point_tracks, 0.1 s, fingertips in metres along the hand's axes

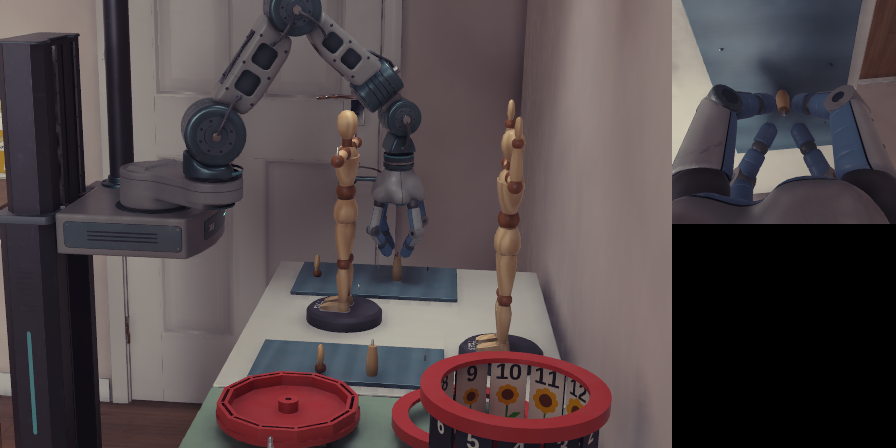R 122 43 2013, 0 95 30, 82 -18 54, 31, tips 0 -25 157, 25 0 157, 0 25 157, -25 0 158. Base. Camera 631, 1 -97 -25
0: (397.4, 186.0, 1.977)
1: (386.2, 246.9, 1.999)
2: (406.7, 242.1, 2.027)
3 thumb: (0.000, -0.025, 0.157)
4 index: (0.025, 0.000, 0.157)
5 middle: (0.000, 0.025, 0.157)
6 ring: (-0.025, 0.000, 0.158)
base: (0.000, 0.000, 0.000)

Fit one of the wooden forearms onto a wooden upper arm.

0: (396.9, 201.1, 1.985)
1: (385.9, 261.6, 2.007)
2: (406.2, 256.6, 2.035)
4 index: (0.025, 0.000, 0.158)
